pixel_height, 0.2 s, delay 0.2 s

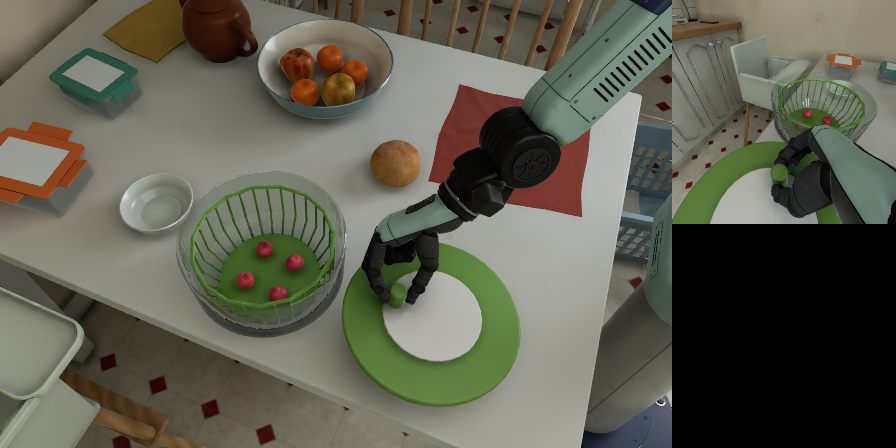R 69 649 346, -10 83 -55, -97 5 25, 17, tips 13 31 124, 23 62 125, 6 63 125, -10 40 58, -22 41 53. Camera 758, -1 82 58, 100 2 0

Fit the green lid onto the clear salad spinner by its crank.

R382243209500500500485t506524491i498488496m500490496r500501499l500501498
